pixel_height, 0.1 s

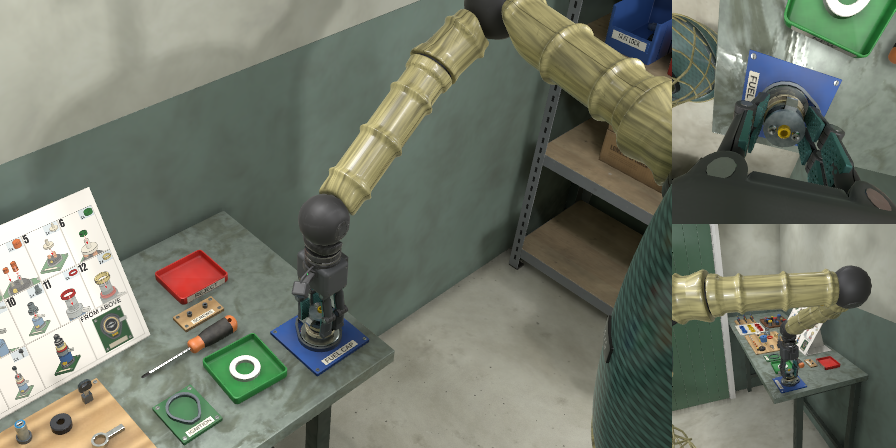R 18 1139 1087, 1 100 0, -67 0 74, 48. Camera 1201, 3 64 76, 100 -4 0

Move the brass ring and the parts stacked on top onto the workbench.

R320306085500500500497
